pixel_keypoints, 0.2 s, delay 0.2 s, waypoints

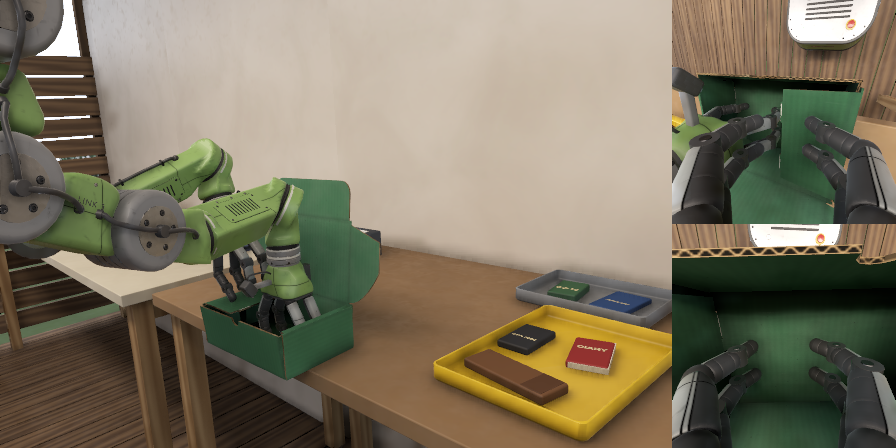R -80 212 951, 7 98 20, -70 -10 71, 57, tips 18 -36 147, 18 37 147, -18 37 147, -18 -36 146. L -165 122 986, 32 94 -7, -63 27 73, 45, tips 18 30 146, 18 -31 146, -18 -31 146, -18 30 147. Base. Camera 406, -7 -98 -20

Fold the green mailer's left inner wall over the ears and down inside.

R448592501470695499441677503t500499500i500502501m500500501r500505500 L386494515395587518416576510t500508501i500495500m500495500r500506500 B500500500
